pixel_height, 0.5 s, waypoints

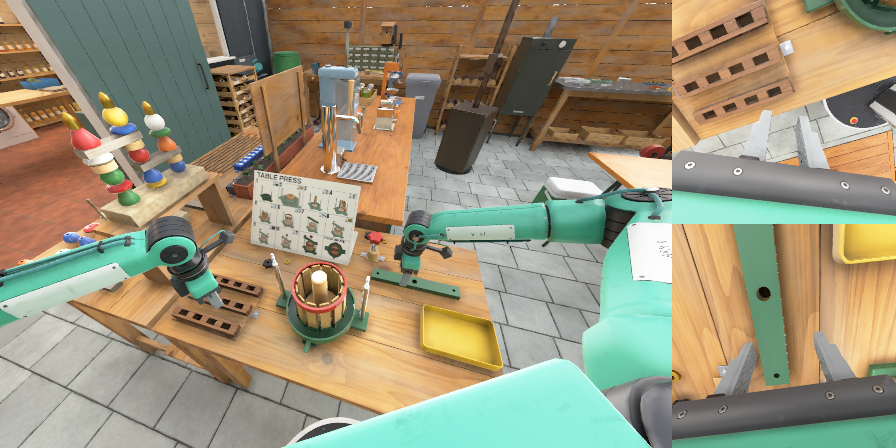R 222 617 440, 0 100 0, -20 0 -98, 64. L -299 506 286, 0 100 1, 69 0 -73, 27. Base. Camera 693, 0 67 74, 100 0 0

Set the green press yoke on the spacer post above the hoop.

R415277046500509499503 L213297188 B500500500
